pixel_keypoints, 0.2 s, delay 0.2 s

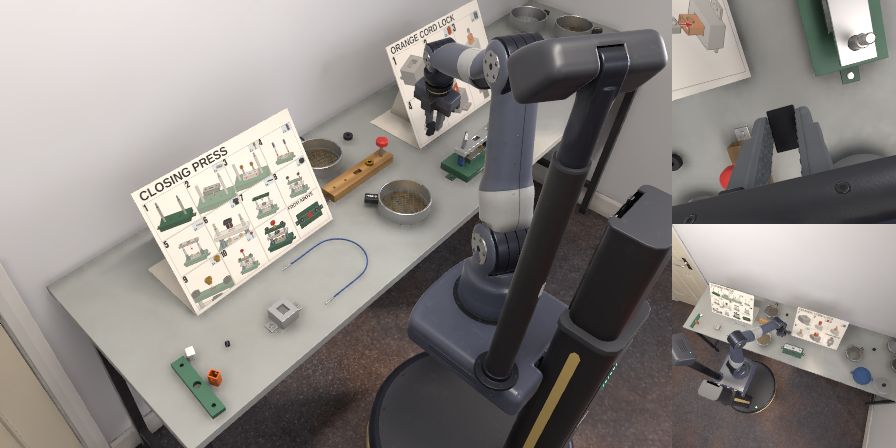R 256 -265 1554, 6 54 84, 72 56 -41, 21. Base. Camera 1060, 0 -71 -71

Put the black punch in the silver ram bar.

R630292508626332508637341509 B500500500
